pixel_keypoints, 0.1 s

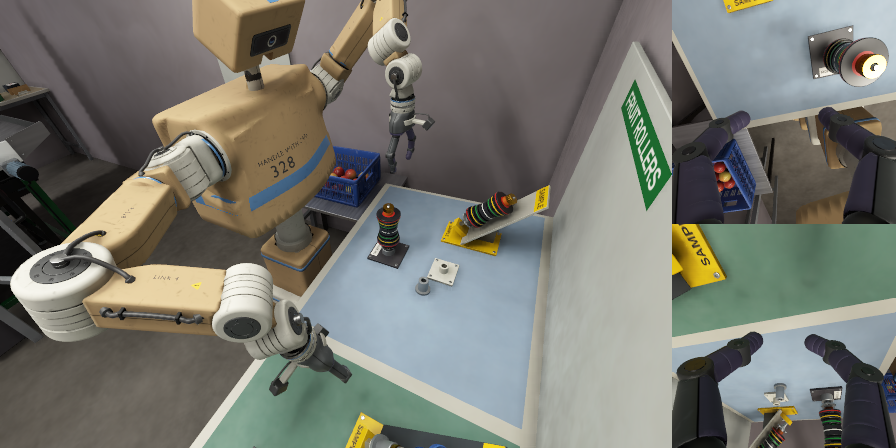R -6 271 611, 34 53 78, -70 -40 59, 39, tips 0 -28 146, 0 27 146. L 185 -178 867, 11 76 64, -64 55 -54, 64, tips 0 41 146, 0 -40 146. Base. Camera 704, -11 -75 -65

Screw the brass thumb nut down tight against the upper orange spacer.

done
